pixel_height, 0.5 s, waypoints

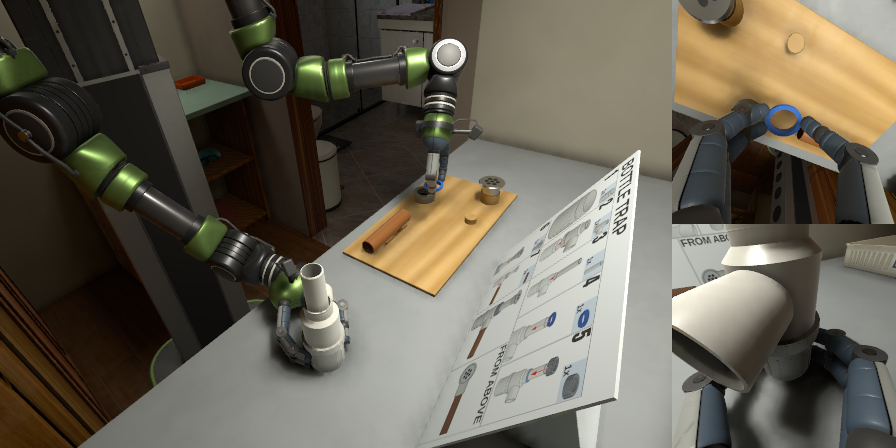R -69 519 390, 44 30 -84, -89 0 -47, 49, tips 0 -33 145, 12 33 146, -12 34 146. L 169 447 741, 0 100 0, -35 0 -94, 35, tips 0 27 145, 12 -24 146, -12 -26 147. Base. Camera 544, -6 59 81, 100 10 0

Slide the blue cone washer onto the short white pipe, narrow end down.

R324344025501499501485t500532488i500472491m500473493 L407193140499500500486t500497499i500503499m500504499 B499500500
